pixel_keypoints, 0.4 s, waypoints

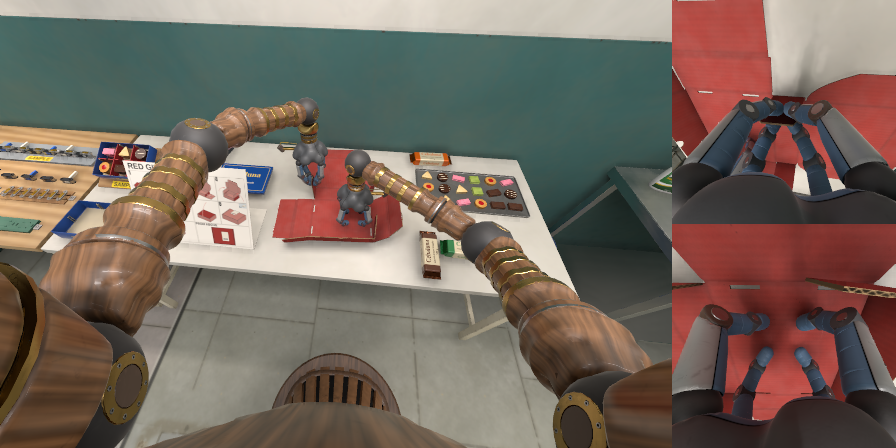R 70 -30 1013, 1 56 83, -73 57 -38, 59, tips 0 -41 177, 37 -1 176, 0 37 176, -37 -1 176. L -96 -181 1041, 0 68 73, -68 -54 49, 8, tips 0 12 179, 14 0 179, 0 -16 179, -16 0 179. Base. Head 5 55. Camera 1684, 0 -57 -82

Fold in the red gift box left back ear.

R518463510524483511508501505t500497502i506501503m500506502r494501502 L475396500476432498478434503t500488493i484499490m500516491r516500490 B500500500 E500500
